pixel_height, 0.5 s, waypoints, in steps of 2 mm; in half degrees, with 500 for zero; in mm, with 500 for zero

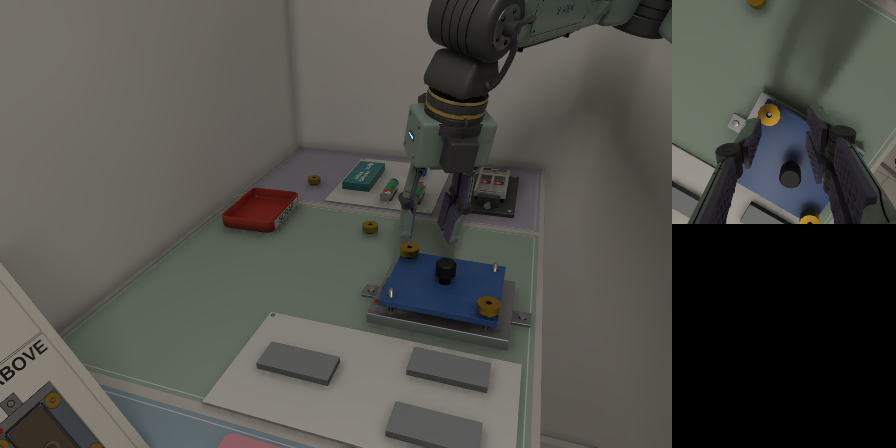R 106 296 567, -10 98 17, 98 8 16, 42. Camera 1204, -1 46 89, 100 3 0

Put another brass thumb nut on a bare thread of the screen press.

R380194447528453501500
